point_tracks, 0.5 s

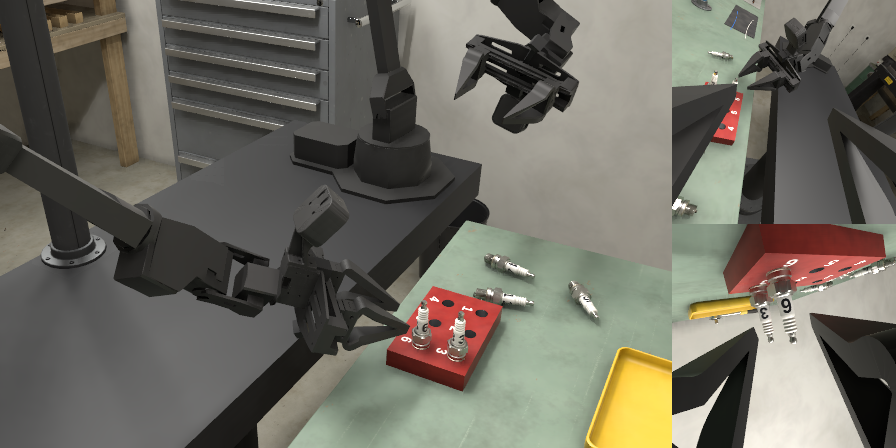R 63 96 729, 91 25 33, -18 -47 86, 38. L 180 -144 832, -63 58 -52, -78 -50 38, 66. Camera 514, 0 -87 -49
0: (288.6, 288.5, 0.690)
1: (400.7, 329.1, 0.703)
2: (386.8, 297.2, 0.754)
10: (528.9, 60.4, 0.894)
11: (452.2, 90.0, 0.848)
12: (512.8, 120.6, 0.816)

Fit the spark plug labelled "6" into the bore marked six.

0: (240.7, 246.7, 0.634)
1: (355.8, 304.5, 0.655)
2: (343.5, 272.4, 0.706)
10: (528.8, 60.4, 0.894)
11: (452.1, 90.1, 0.848)
12: (512.7, 120.7, 0.815)
